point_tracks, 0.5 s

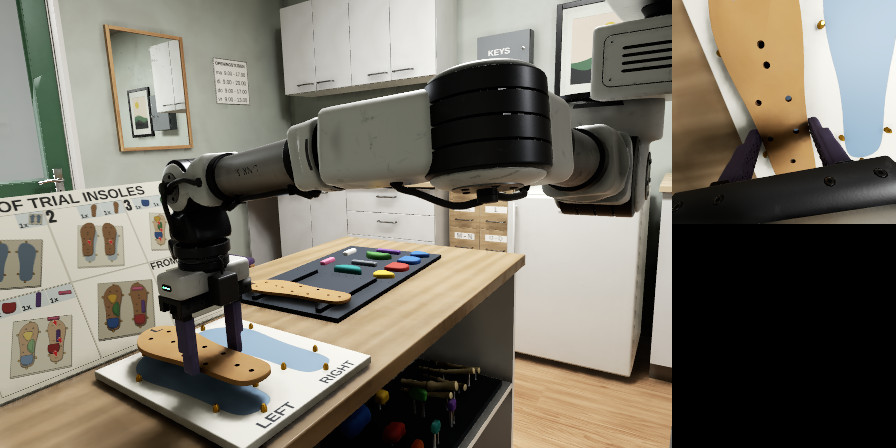R -162 171 612, 5 98 18, 60 -17 78, 60. Base. Camera 327, -5 -98 -18
0: (203.4, 264.7, 0.591)
1: (187.4, 364.6, 0.581)
2: (236.0, 341.0, 0.643)
base: (0.000, 0.000, 0.000)

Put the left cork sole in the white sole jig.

0: (201.5, 269.0, 0.586)
1: (189.3, 367.9, 0.581)
2: (231.2, 347.1, 0.634)
